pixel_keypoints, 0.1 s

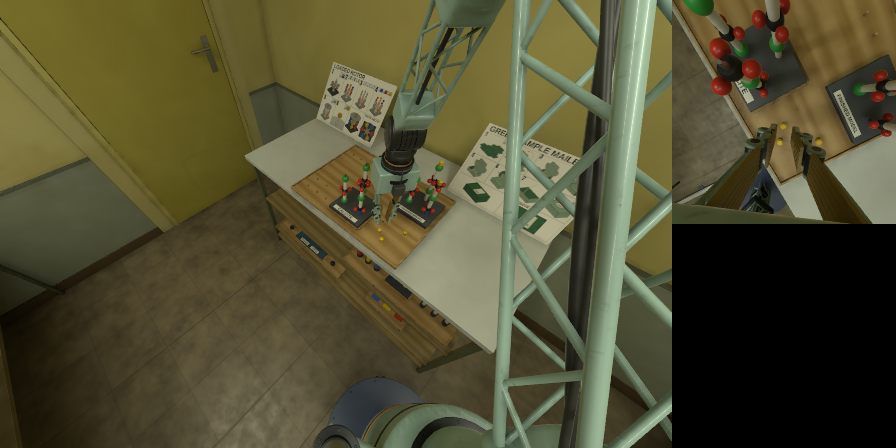R 171 -26 873, 0 60 80, 99 -13 10, 29. Base. Camera 784, 0 -60 -80

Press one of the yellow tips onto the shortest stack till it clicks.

R551457513 B500500500
